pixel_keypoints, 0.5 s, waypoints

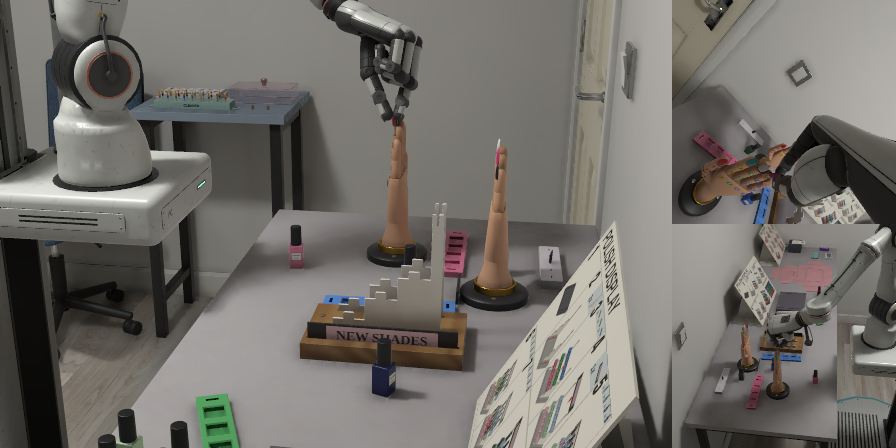R 100 -199 1615, 5 100 -2, 97 -5 -25, 0, tips 22 55 177, 23 74 179, 9 64 89, -14 61 80, -31 59 72. Base. Camera 627, -1 -94 -33

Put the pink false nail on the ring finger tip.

R543235504552335502563331501t502511497i502488497m500500500r500500500l501500500 B501501500
